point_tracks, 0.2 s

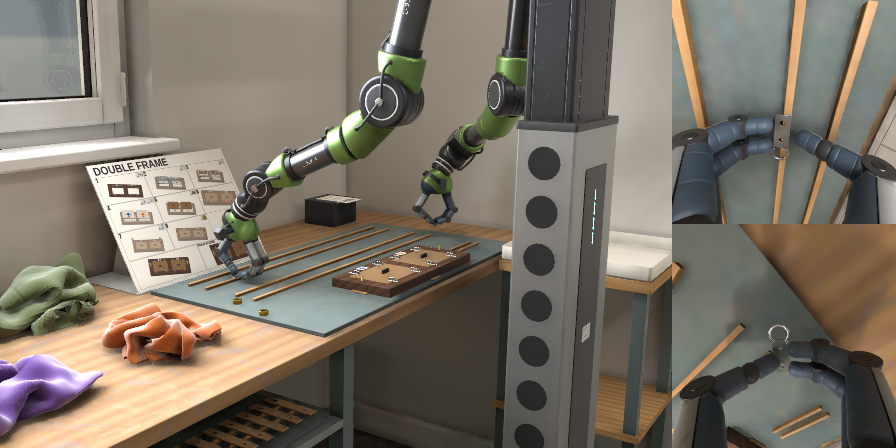R 274 0 2260, -4 98 19, 95 -3 31, 7, tips 0 -13 129, 12 11 131, -12 11 131. L -213 118 1821, -1 98 22, -82 -14 56, 21, tips 0 19 129, 12 -19 130, -12 -19 130. Base. Camera 508, 0 -98 -21
0: (436.1, 180.1, 2.237)
1: (429.1, 223.0, 2.256)
2: (437.7, 222.8, 2.265)
3: (0.000, -0.013, 0.129)
4: (0.012, 0.011, 0.131)
5: (-0.012, 0.011, 0.131)
10: (239.4, 223.4, 1.795)
11: (233.2, 274.1, 1.833)
12: (247.0, 277.3, 1.810)
13: (0.000, 0.019, 0.129)
14: (0.012, -0.019, 0.130)
15: (-0.012, -0.019, 0.130)
base: (0.000, 0.000, 0.000)

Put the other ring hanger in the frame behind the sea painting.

0: (417.4, 172.7, 2.213)
1: (411.5, 216.2, 2.231)
2: (417.7, 215.9, 2.240)
3: (0.000, -0.007, 0.126)
4: (0.012, 0.007, 0.129)
5: (-0.012, 0.006, 0.128)
10: (239.5, 224.0, 1.795)
11: (234.5, 274.9, 1.831)
12: (245.6, 277.5, 1.812)
13: (0.000, 0.015, 0.129)
14: (0.012, -0.015, 0.130)
15: (-0.012, -0.014, 0.130)
